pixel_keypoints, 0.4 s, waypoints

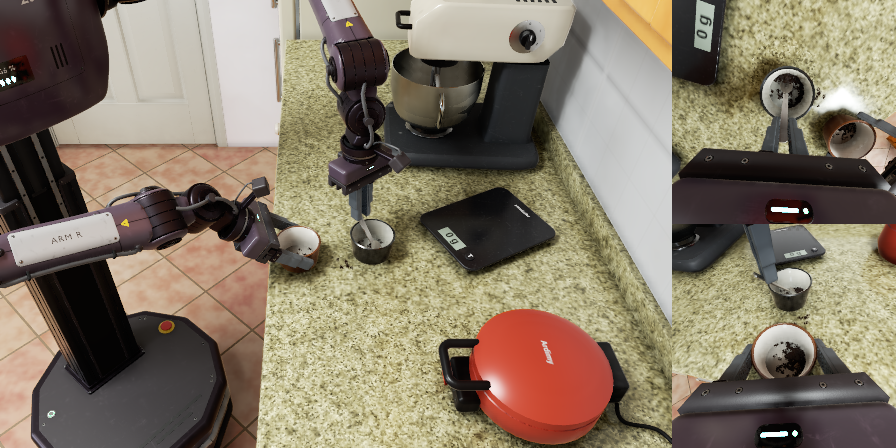R -68 39 1028, 74 31 60, 30 65 -70, 83. L 46 -24 1042, 3 77 63, -76 42 -49, 11. Camera 762, 2 -74 -68

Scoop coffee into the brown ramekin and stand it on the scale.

R407500499456507495468556504 L515395516518485505526478500
